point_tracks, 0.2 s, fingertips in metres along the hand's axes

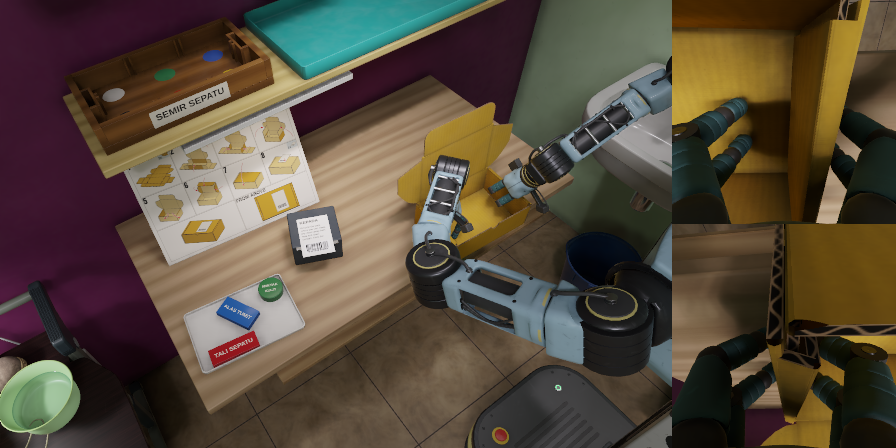R 432 -79 1309, -18 24 95, -87 42 -27, 4, tips 19 -6 128, 19 14 127, -19 15 129, -19 -6 129. L 252 30 1251, 2 64 77, -85 41 -32, 59, tips 18 38 131, 19 -38 131, -19 -38 131, -19 38 131. Base. Camera 1786, -5 -62 -78
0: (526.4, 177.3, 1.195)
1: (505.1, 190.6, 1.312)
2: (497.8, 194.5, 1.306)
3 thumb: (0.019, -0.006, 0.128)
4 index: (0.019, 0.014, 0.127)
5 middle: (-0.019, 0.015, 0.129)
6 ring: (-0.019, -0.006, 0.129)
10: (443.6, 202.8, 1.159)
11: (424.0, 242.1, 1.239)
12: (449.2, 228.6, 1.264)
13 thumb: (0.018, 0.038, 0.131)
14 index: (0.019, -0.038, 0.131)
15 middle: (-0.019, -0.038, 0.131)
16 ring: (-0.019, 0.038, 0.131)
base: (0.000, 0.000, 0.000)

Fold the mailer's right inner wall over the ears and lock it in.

0: (527.8, 185.9, 1.200)
1: (502.4, 192.9, 1.318)
2: (496.1, 196.3, 1.312)
3 thumb: (0.019, -0.005, 0.128)
5 middle: (-0.019, 0.008, 0.127)
6 ring: (-0.019, 0.005, 0.123)
10: (444.4, 205.3, 1.169)
11: (423.0, 244.9, 1.245)
12: (449.2, 231.4, 1.274)
14 index: (0.019, -0.042, 0.132)
15 middle: (-0.019, -0.048, 0.131)
